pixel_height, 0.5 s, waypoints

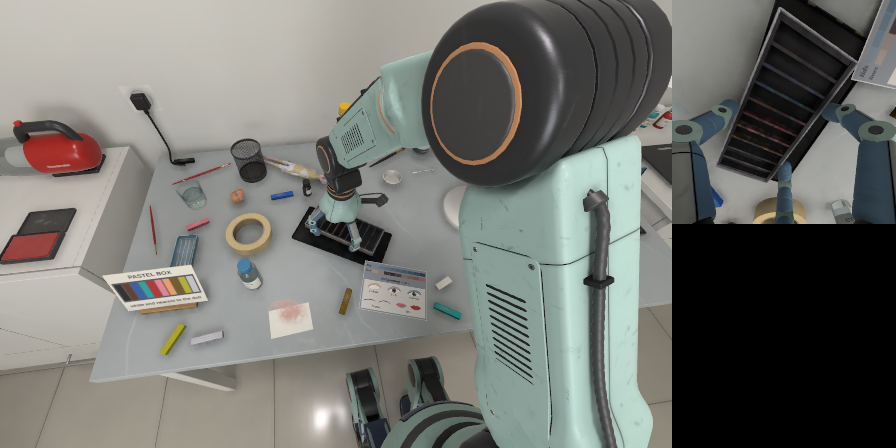R 11 603 389, 0 100 -1, -48 -1 -88, 101, tips 0 -64 146, 47 28 146, -48 29 146. Base. Head -10 56. Camera 635, 0 83 56, 100 0 0

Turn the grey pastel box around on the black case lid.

R339232019500498500508t500496499i504503500m496502500 B500500500
